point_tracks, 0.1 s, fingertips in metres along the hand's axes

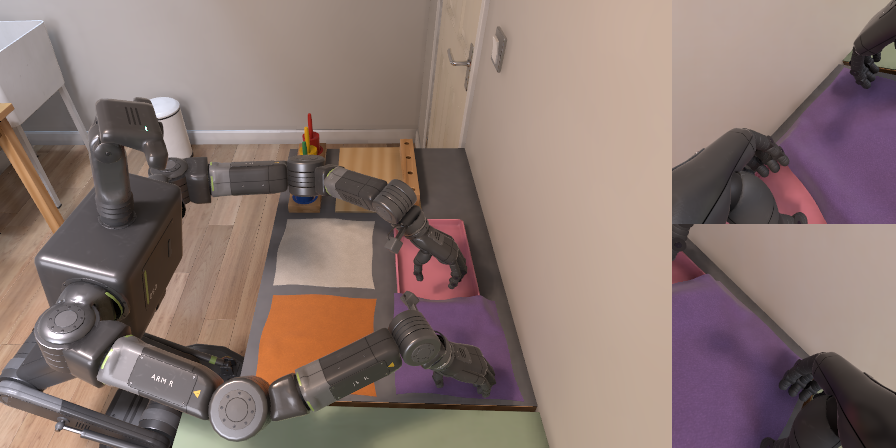R 243 311 936, 6 74 67, 99 -13 6, 57, tips 15 11 125, 21 82 126, 4 83 125, -12 83 122, -27 85 109. L 226 125 1060, 5 75 66, -96 -15 24, 55, tips 15 -12 124, 21 -82 126, 4 -82 126, -12 -83 121, -28 -85 109. Base. Camera 891, -4 -74 -67
0: (464.8, 345.0, 0.856)
1: (438.2, 381.6, 0.934)
2: (475.6, 375.9, 0.939)
3 thumb: (0.015, 0.011, 0.125)
4 index: (0.021, 0.082, 0.126)
5 middle: (0.004, 0.083, 0.125)
6 ring: (-0.012, 0.083, 0.122)
7 little: (-0.027, 0.085, 0.109)
10: (440.4, 239.7, 0.981)
11: (418.4, 275.2, 1.069)
12: (452.2, 281.2, 1.051)
13 thumb: (0.015, -0.012, 0.124)
14 index: (0.021, -0.082, 0.126)
15 middle: (0.004, -0.082, 0.126)
16 ring: (-0.012, -0.083, 0.121)
17 little: (-0.028, -0.085, 0.109)
base: (0.000, 0.000, 0.000)

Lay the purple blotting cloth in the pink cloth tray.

0: (464.3, 345.1, 0.856)
1: (437.6, 381.7, 0.934)
2: (475.2, 376.0, 0.939)
4 index: (0.021, 0.083, 0.125)
6 ring: (-0.012, 0.084, 0.122)
10: (440.4, 239.8, 0.981)
11: (418.4, 275.3, 1.069)
12: (452.2, 281.3, 1.051)
15 middle: (0.004, -0.083, 0.126)
